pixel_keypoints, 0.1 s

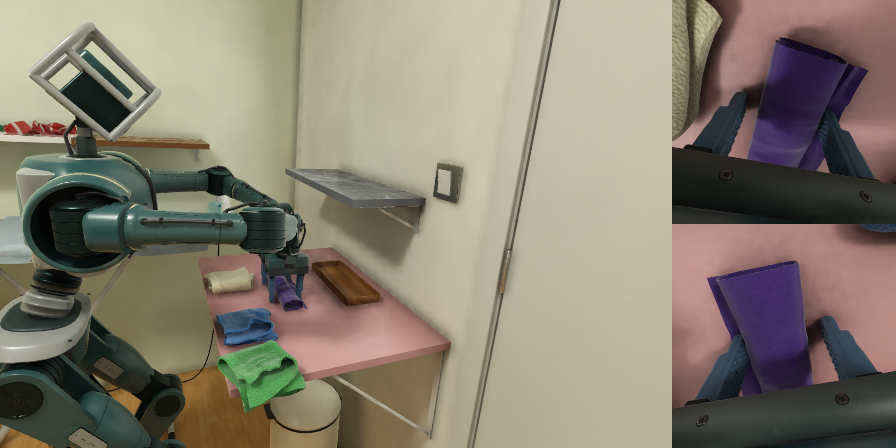R -142 203 1064, -8 97 24, -91 3 -42, 65. L -184 171 1174, -9 97 24, 91 -2 41, 66. Base. Camera 490, 7 -96 -26

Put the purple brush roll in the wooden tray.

R450547499460606497434610500 L441527499450580497426583500 B500500500
